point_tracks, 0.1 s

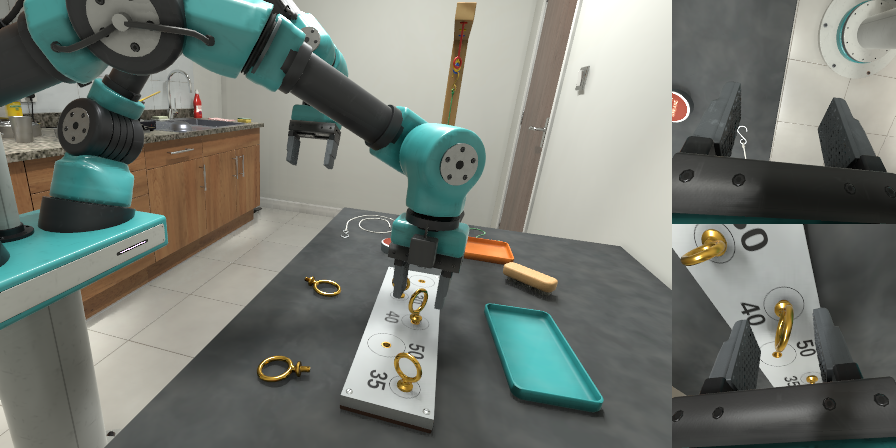R 121 95 541, -7 94 33, 91 19 -36, 47. L -52 -130 767, -16 99 -5, -96 -14 24, 67. Camera 331, 6 -94 -33
0: (432.7, 209.3, 0.502)
1: (396.6, 283.6, 0.553)
2: (443.5, 295.8, 0.529)
10: (319.0, 101.0, 0.773)
11: (289.3, 156.4, 0.777)
12: (330.2, 160.8, 0.756)

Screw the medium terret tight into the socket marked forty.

0: (432.3, 209.4, 0.501)
1: (396.0, 288.6, 0.539)
2: (442.5, 290.4, 0.543)
10: (319.0, 101.0, 0.772)
11: (289.3, 156.4, 0.777)
12: (330.1, 160.8, 0.756)
